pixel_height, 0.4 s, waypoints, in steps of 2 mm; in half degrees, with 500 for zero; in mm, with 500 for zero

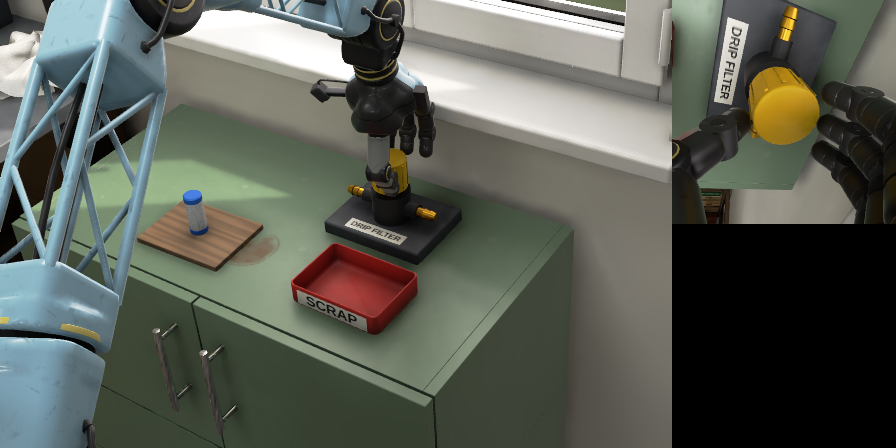R 8 894 1329, 11 97 20, 34 -22 91, 57, tips 0 -41 176, 30 39 178, 0 40 178, -30 39 178. Camera 1815, -6 60 80, 100 9 0

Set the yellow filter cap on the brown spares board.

R393165460497579513501t500500500i500500500r500498499
